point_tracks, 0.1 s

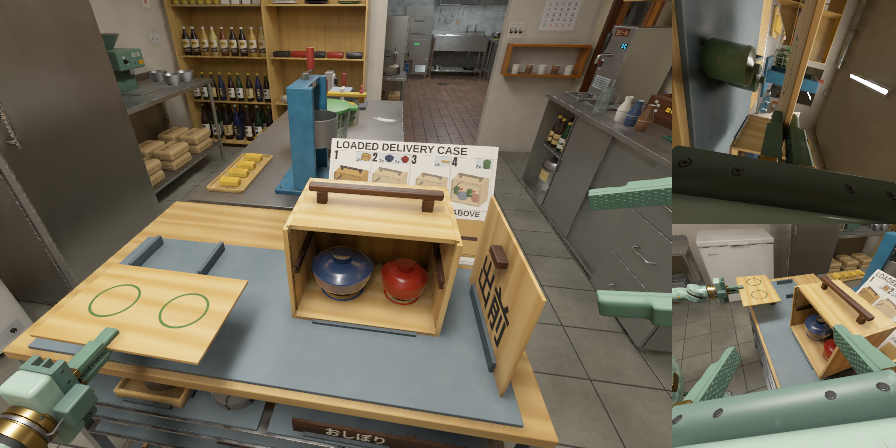R 234 18 279, -78 7 62, 41 -69 60, 110. L -345 176 498, 17 -51 84, 1 -85 -52, 6. Base. Head 9 33. Camera 1370, 0 -84 -55
0: (858.7, 237.5, 0.205)
1: (617.8, 308.3, 0.240)
2: (603.1, 194.9, 0.318)
10: (33.7, 418.4, 0.397)
11: (105.5, 332.8, 0.492)
12: (111.4, 344.0, 0.505)
base: (0.000, 0.000, 0.000)
head: (0.150, 0.579)

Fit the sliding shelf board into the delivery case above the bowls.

0: (858.3, 237.5, 0.205)
1: (617.7, 308.2, 0.240)
2: (603.1, 194.9, 0.318)
10: (67.2, 433.1, 0.383)
11: (135.2, 342.9, 0.478)
12: (139.5, 351.7, 0.489)
head: (0.149, 0.581)
